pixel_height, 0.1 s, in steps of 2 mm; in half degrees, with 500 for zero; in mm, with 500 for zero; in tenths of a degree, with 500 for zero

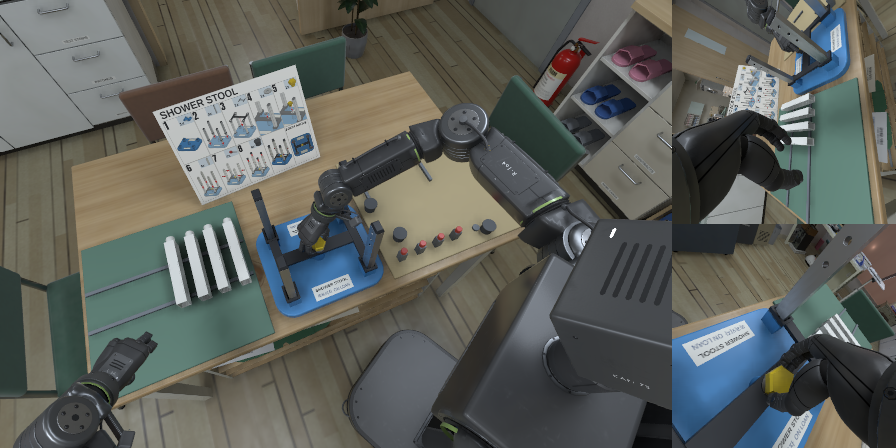R -32 835 383, 14 98 12, -77 18 -61, 31, tips 11 18 104, 20 61 105, 5 62 104, -8 34 52, -18 34 47. L -356 690 75, -33 94 12, -38 -1 -92, 35, tips 13 -16 105, 20 -63 106, 5 -63 106, -8 -34 56, -18 -33 50. Base. Camera 1683, 2 88 47, 100 -2 0

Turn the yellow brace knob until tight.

R317242423499566500485t505533487i498481495m499482494r500500499l500500498 L137359496500500500500t500500500r500500500l500500499 B500500500
